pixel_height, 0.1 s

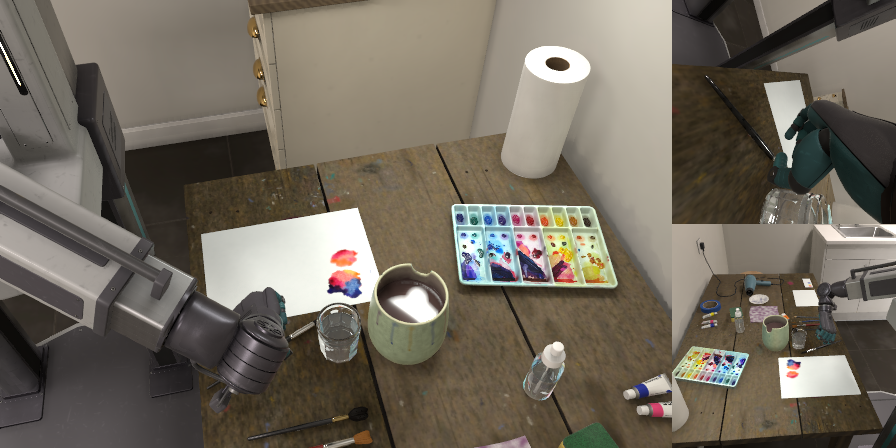R -105 851 498, 38 88 26, -57 0 82, 8, tips 17 28 104, 18 67 105, 6 36 87, -8 31 78, -19 32 71. Camera 887, -1 76 65, 100 1 0

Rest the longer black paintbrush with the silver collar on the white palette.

R276336032500500500501t500500500i500499500m500500500r500500499l500500500
